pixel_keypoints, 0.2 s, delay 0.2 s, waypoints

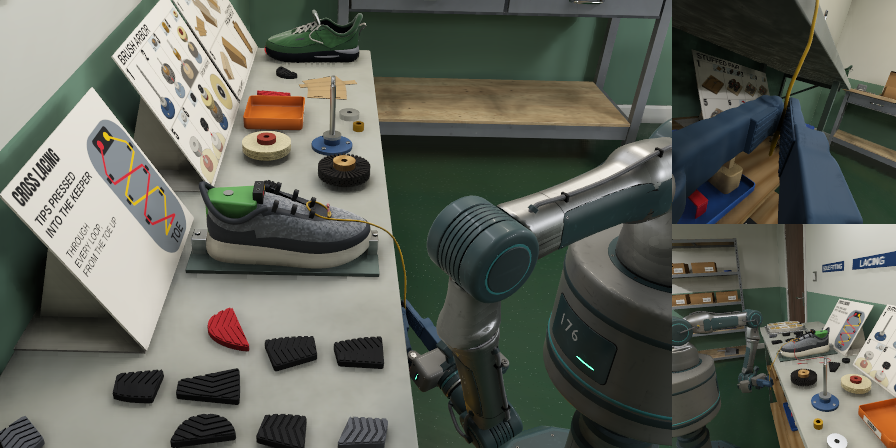R 121 156 1212, -51 -66 56, 85 -27 46, 4. Base. Camera 1502, 2 -84 -54

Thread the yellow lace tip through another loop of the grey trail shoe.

R612645440574571457582569454 B500500500
